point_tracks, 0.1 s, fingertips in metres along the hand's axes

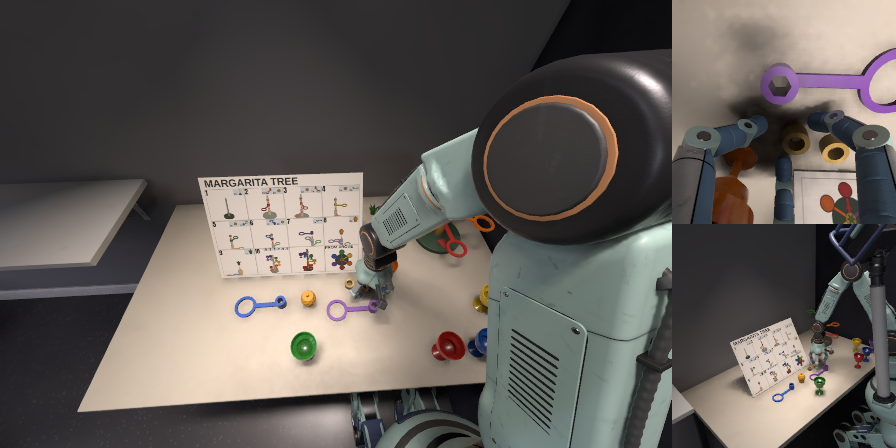R 95 180 679, 0 62 79, -91 -33 26, 47, tips 0 -27 147, 30 17 147, -30 17 146. Base. Camera 666, 0 -62 -79
0: (373.5, 266.3, 0.585)
1: (379.4, 290.9, 0.671)
2: (357.2, 281.5, 0.688)
3 thumb: (0.000, -0.027, 0.147)
4 index: (0.030, 0.017, 0.147)
5 middle: (-0.030, 0.017, 0.146)
base: (0.000, 0.000, 0.000)

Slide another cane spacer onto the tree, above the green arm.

0: (373.4, 266.9, 0.587)
1: (379.3, 291.3, 0.673)
2: (357.2, 281.9, 0.690)
4 index: (0.030, 0.018, 0.147)
5 middle: (-0.029, 0.017, 0.146)
